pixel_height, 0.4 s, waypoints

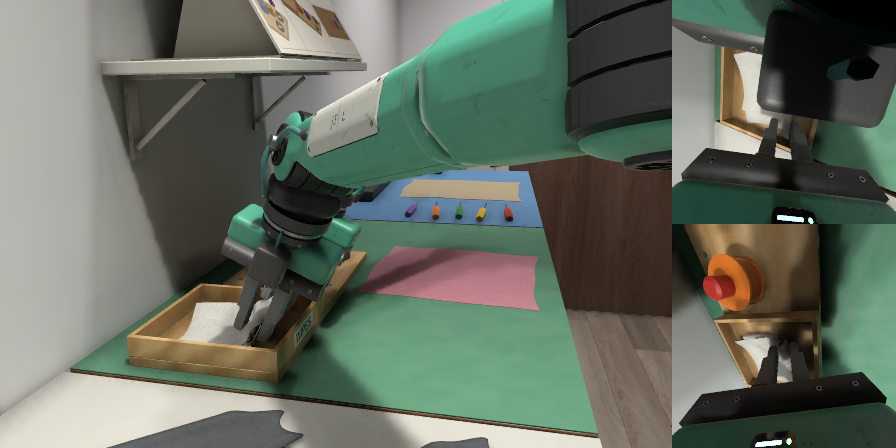R -75 265 703, -42 91 0, 88 41 -24, 18. L -94 264 614, -37 91 20, 88 41 -23, 18. Base. Camera 313, 0 24 97, 100 2 0

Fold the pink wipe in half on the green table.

R321242093504482496500 L315274091502481494500 B500500500
